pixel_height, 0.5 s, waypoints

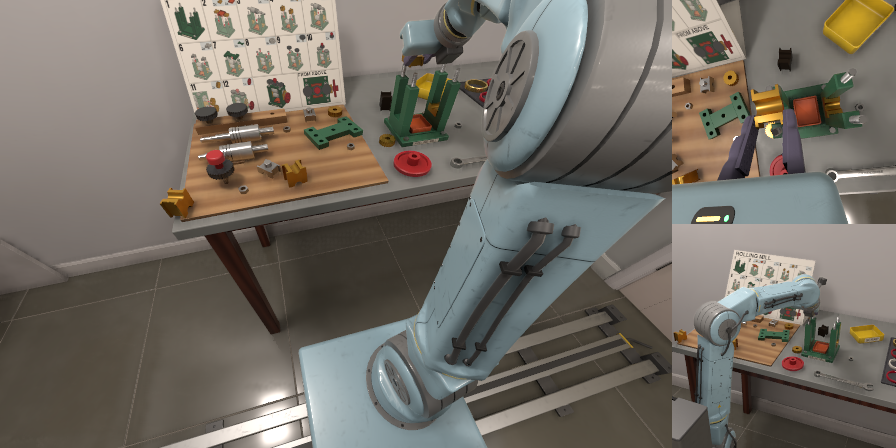R 181 195 596, -17 71 68, 97 0 25, 29. Base. Camera 377, 0 78 63, 100 0 0

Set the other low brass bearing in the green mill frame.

R415088120500500500472
